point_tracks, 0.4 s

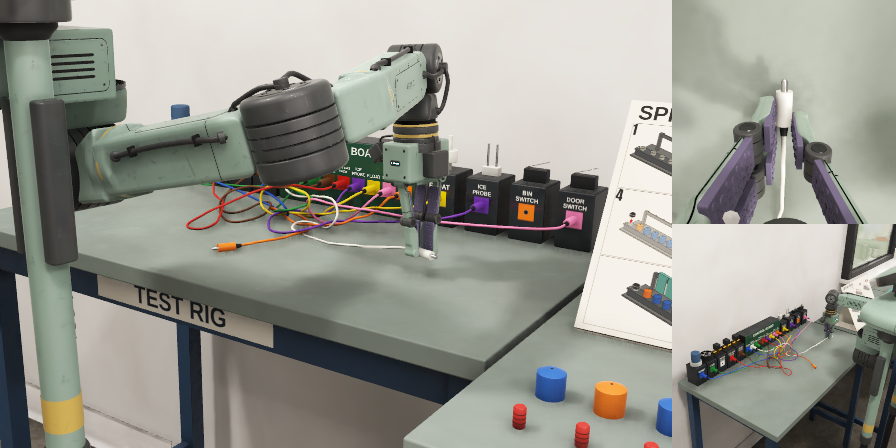R 117 27 1218, 4 98 22, -74 17 -64, 11. Base. Camera 394, 1 -96 -26
0: (415.3, 158.8, 1.192)
1: (424.3, 239.9, 1.229)
2: (409.3, 244.0, 1.208)
base: (0.000, 0.000, 0.000)

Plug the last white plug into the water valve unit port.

0: (377.6, 108.8, 1.234)
1: (384.4, 188.7, 1.269)
2: (377.7, 191.3, 1.252)
